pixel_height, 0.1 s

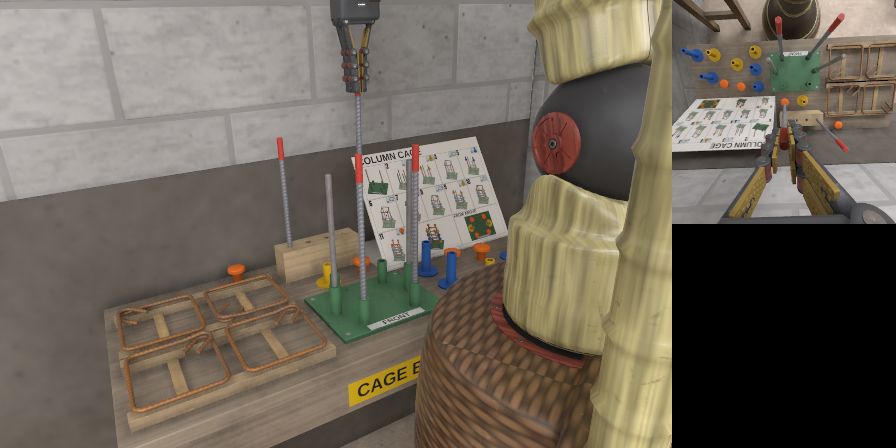R 43 64 1027, 0 100 1, -88 1 -47, 10. Base. Camera 518, -2 35 94, 100 5 0

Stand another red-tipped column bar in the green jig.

R372094432498500499490 B500500500
